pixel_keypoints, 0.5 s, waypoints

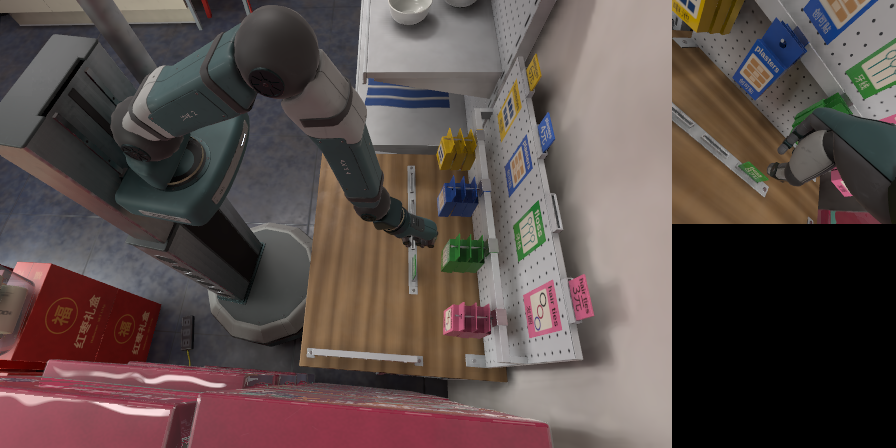R 200 49 874, 7 50 86, 99 4 -10, 9, tips 16 30 125, 15 64 125, 6 43 74. Base. Camera 981, -7 -41 -91

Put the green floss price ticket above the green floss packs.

R587525568572556558587558558t500500500i500500500m500500500 B500500500
